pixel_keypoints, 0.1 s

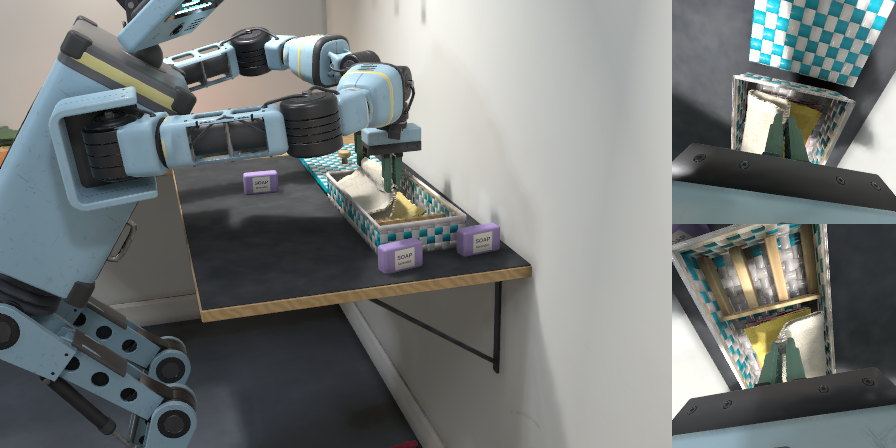R 114 -78 1684, 4 94 33, -97 12 -23, 7. L 62 -145 1882, 4 94 34, 97 -12 21, 5. Base. Camera 590, -4 -94 -33

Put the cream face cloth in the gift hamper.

R563370507569454507559456507 L533339506538415506531417507
